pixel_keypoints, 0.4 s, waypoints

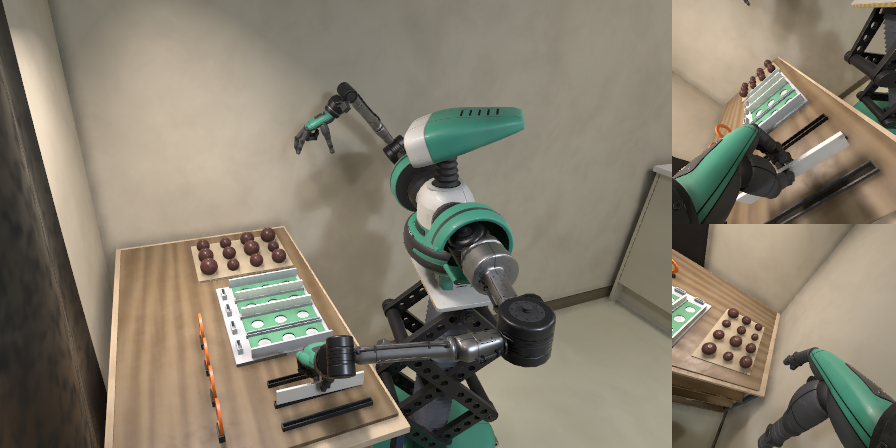R -72 -255 1574, -4 89 45, -99 2 -13, 96, tips 15 -12 123, 23 106 124, 6 106 125, -10 40 67, -21 39 60. L -30 344 986, -7 85 52, 36 51 -78, 1, tips 15 -37 125, 23 -52 126, 6 -53 125, -10 -40 59, -21 -40 53. Base. Camera 1681, 4 -89 -45

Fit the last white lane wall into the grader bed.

R479338501t500500500i500500500m500500500r500501500l501500500 L468617565467680564465672558t503482494i498511496m500508496r499498497l500499499 B500500500
